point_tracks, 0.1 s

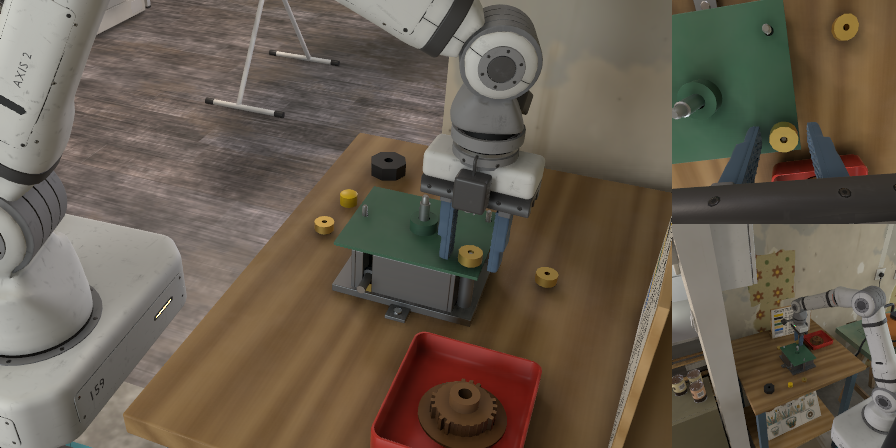R 145 30 790, -1 82 57, 90 25 -35, 42. Base. Camera 1412, 0 -83 -56
0: (483.8, 152.4, 0.721)
1: (442.4, 243.2, 0.801)
2: (498.4, 258.5, 0.779)
base: (0.000, 0.000, 0.000)

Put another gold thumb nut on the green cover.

0: (489.5, 136.7, 0.713)
1: (446.6, 230.7, 0.791)
2: (504.2, 244.2, 0.772)
